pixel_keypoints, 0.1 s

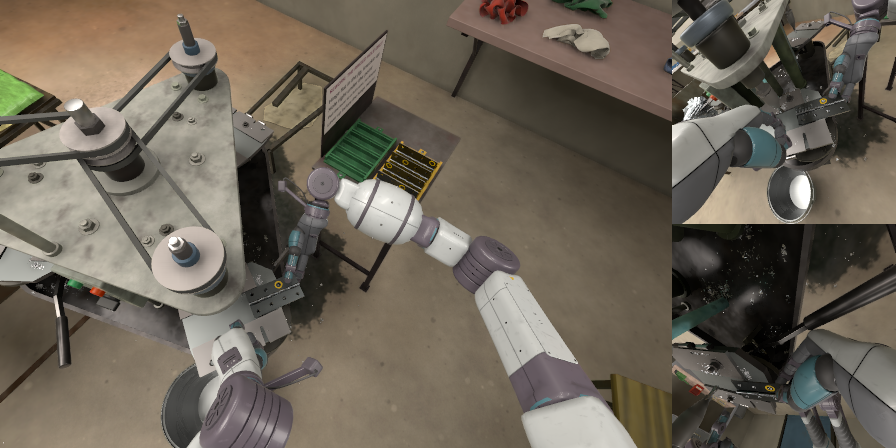R -117 134 766, -25 82 -52, -10 51 86, 0, tips 21 49 153, 29 65 154, 6 67 154. L -165 278 610, 1 55 83, 67 61 -42, 0, tips 45 -96 117, 40 -137 149, 7 -50 80. Base. Camera 1461, 8 -47 -88

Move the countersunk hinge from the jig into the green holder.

R470513488t502517494i500490497m500494497 L400688500t500501500i500500500m500500500 B500500500
